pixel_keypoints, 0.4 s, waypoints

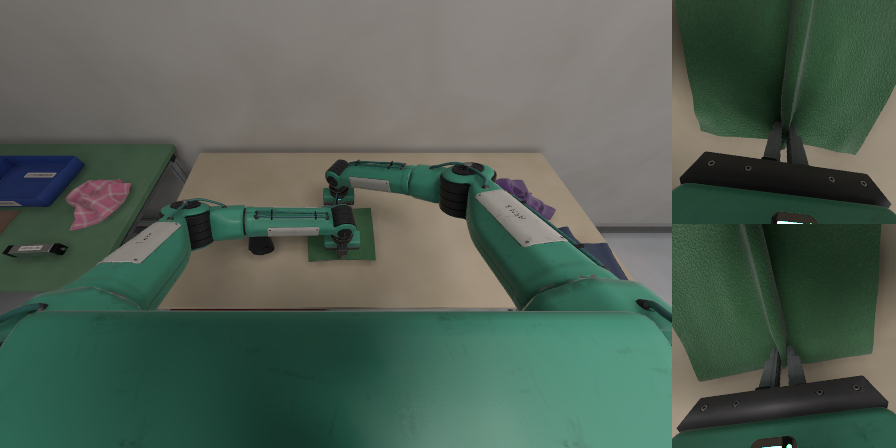R 9 -48 897, 0 54 84, -100 2 -1, 11. L 20 104 797, 1 54 84, 100 -2 0, 9. Base. Head 0 57. Camera 1549, 0 -54 -84

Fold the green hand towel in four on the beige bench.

R502439456504471461500472461 L505506450508534456503534456 B500500500 E500500
